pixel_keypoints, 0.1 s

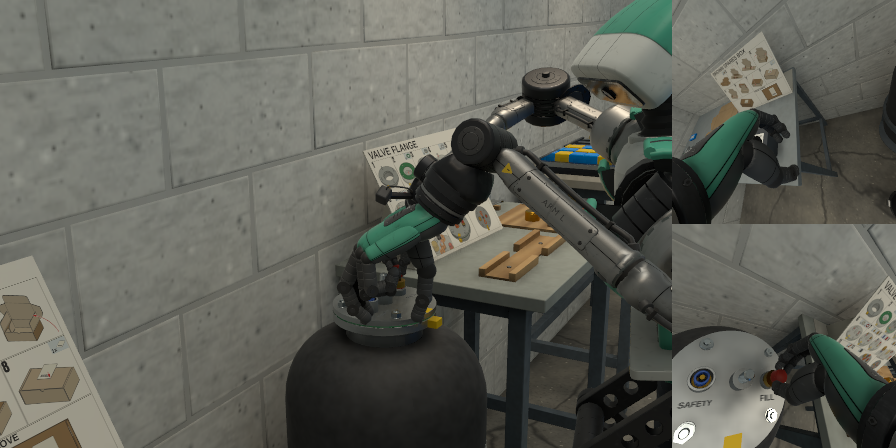R 121 82 1560, 3 97 25, -49 -21 84, 16, tips 15 30 125, 24 60 125, 6 61 125, -10 43 56, -22 41 51. L 65 100 922, 4 96 26, 98 1 -18, 44, tips 15 -17 125, 24 -76 125, 6 -77 125, -10 -40 66, -22 -39 60. Base. Camera 567, -3 -97 -26

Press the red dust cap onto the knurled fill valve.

R559476501563566505557562497t503526490i498488496m499488494r500499501l500500500 L552478500579628500529625499t500500500r500500500l500500499 B500500500
